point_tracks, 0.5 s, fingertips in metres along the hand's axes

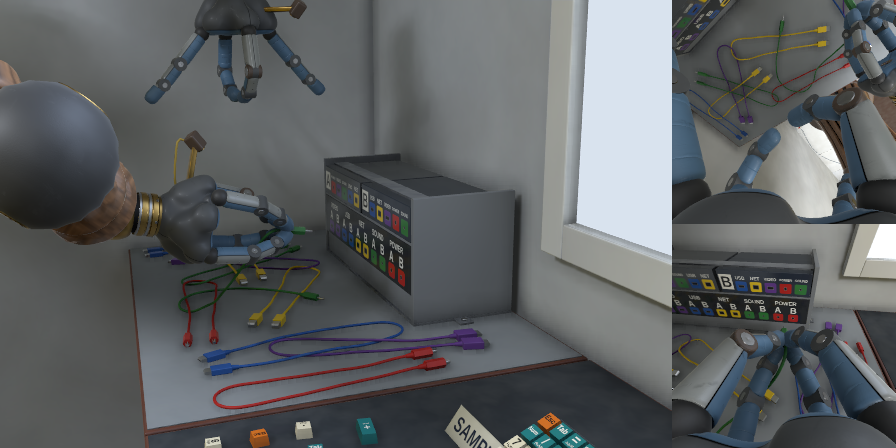R -84 7 1045, 89 10 43, 16 83 -53, 1, tips 0 -10 179, 11 0 178, 0 11 179, -10 0 179. L -159 -203 1172, 2 97 23, 45 20 -87, 20, tips 0 20 163, 144 0 159, 0 -20 162, -144 0 160. Base. Camera 1209, -3 -97 -23
0: (198.9, 219.4, 0.993)
1: (277.6, 222.0, 1.050)
2: (279.3, 233.9, 1.039)
3 thumb: (0.000, -0.010, 0.179)
4 index: (0.011, 0.000, 0.178)
5 middle: (0.000, 0.011, 0.179)
6 ring: (-0.010, 0.000, 0.179)
10: (235.0, 25.3, 1.144)
11: (243.1, 101.0, 1.155)
12: (235.1, 99.9, 1.190)
13 thumb: (0.000, 0.020, 0.163)
14 index: (0.144, 0.000, 0.159)
15 middle: (0.000, -0.020, 0.162)
16 ring: (-0.144, 0.000, 0.160)
base: (0.000, 0.000, 0.000)

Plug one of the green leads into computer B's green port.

0: (261.5, 221.6, 1.014)
1: (338.8, 226.2, 1.060)
2: (340.0, 237.5, 1.049)
3 thumb: (0.000, 0.000, 0.173)
4 index: (-0.003, 0.000, 0.170)
5 middle: (0.000, -0.006, 0.169)
6 ring: (0.005, 0.000, 0.169)
10: (246.0, 24.4, 1.113)
11: (245.9, 102.4, 1.121)
12: (254.1, 100.8, 1.160)
13 thumb: (0.000, 0.019, 0.163)
14 index: (0.147, 0.000, 0.157)
16 ring: (-0.147, 0.000, 0.157)
